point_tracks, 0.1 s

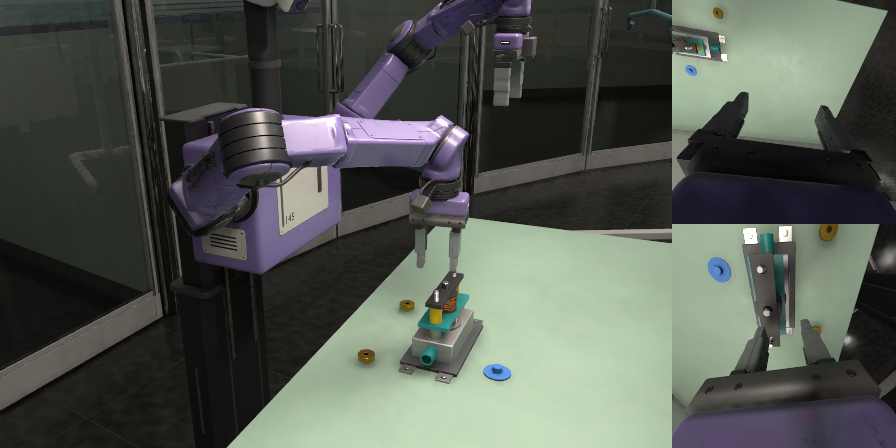R 178 64 1130, 2 93 35, -95 -9 30, 46. L 348 -260 1304, 3 94 34, 47 -32 82, 94. Base. Camera 609, -3 -94 -35
0: (438.6, 194.7, 1.087)
1: (455.3, 261.7, 1.120)
2: (417.7, 257.8, 1.139)
10: (511.0, 32.9, 1.263)
11: (513.7, 90.4, 1.351)
12: (499.6, 99.0, 1.258)
base: (0.000, 0.000, 0.000)

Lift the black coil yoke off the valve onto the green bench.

0: (446.3, 214.7, 1.070)
1: (463.1, 283.2, 1.098)
2: (426.0, 277.0, 1.126)
10: (511.1, 32.9, 1.263)
11: (513.8, 90.4, 1.351)
12: (499.7, 98.9, 1.258)
